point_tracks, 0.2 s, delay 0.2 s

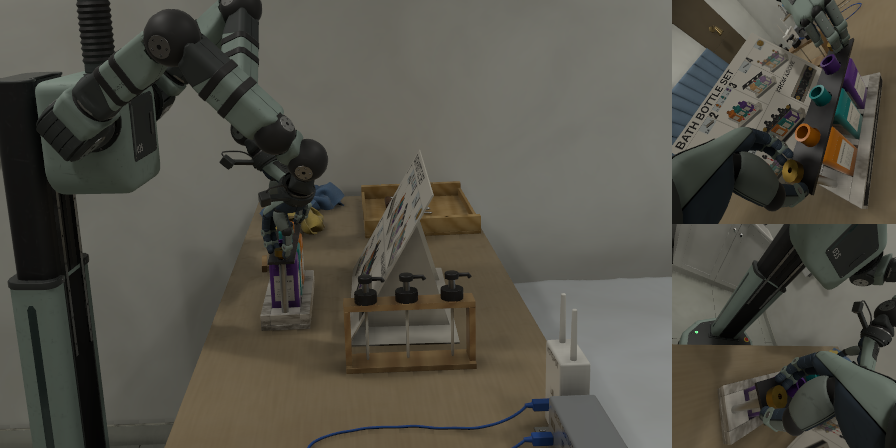R -101 47 1602, 5 97 26, -53 -19 83, 33, tips 13 17 104, 19 62 105, 5 62 105, -8 34 55. L -97 -14 1828, 4 97 26, -88 -9 47, 33, tips 12 -17 104, 20 -61 105, 6 -62 106, -8 -34 55. Base. Camera 603, -5 -97 -26
0: (274.3, 183.8, 1.571)
1: (285.7, 252.1, 1.580)
2: (271.9, 245.7, 1.624)
3: (0.013, 0.017, 0.104)
4: (0.019, 0.062, 0.105)
5: (0.005, 0.062, 0.105)
6: (-0.008, 0.034, 0.055)
10: (284.5, 158.6, 1.797)
11: (276.8, 215.0, 1.840)
12: (298.5, 217.2, 1.815)
13: (0.012, -0.017, 0.104)
14: (0.020, -0.061, 0.105)
15: (0.006, -0.062, 0.106)
16: (-0.008, -0.034, 0.055)
base: (0.000, 0.000, 0.000)

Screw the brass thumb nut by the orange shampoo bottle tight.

0: (274.7, 183.4, 1.572)
1: (293.5, 248.7, 1.597)
2: (265.4, 248.3, 1.609)
4: (0.020, 0.061, 0.105)
5: (0.006, 0.061, 0.105)
10: (285.0, 158.6, 1.796)
11: (275.7, 217.5, 1.820)
12: (300.8, 214.7, 1.834)
13: (0.012, -0.017, 0.105)
14: (0.020, -0.062, 0.105)
